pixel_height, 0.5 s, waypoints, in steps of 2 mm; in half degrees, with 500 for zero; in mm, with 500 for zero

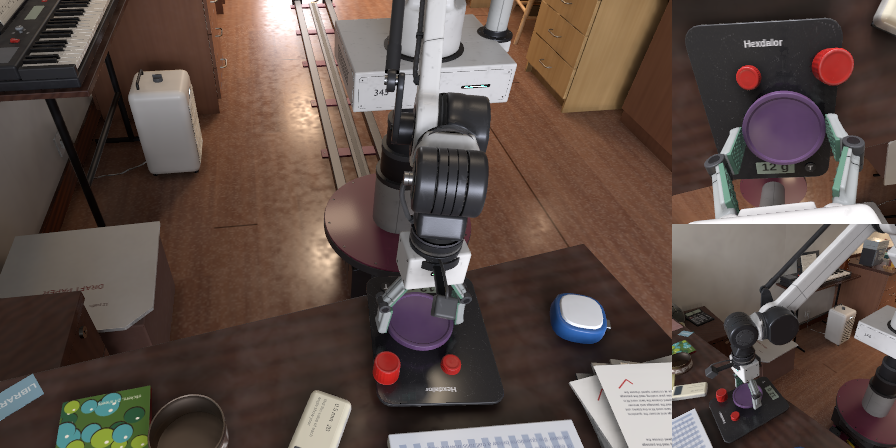R 128 599 443, 0 100 0, -99 0 -15, 94. Camera 1378, 1 68 73, 100 -2 0

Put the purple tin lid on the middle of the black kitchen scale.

R416326379500500500490
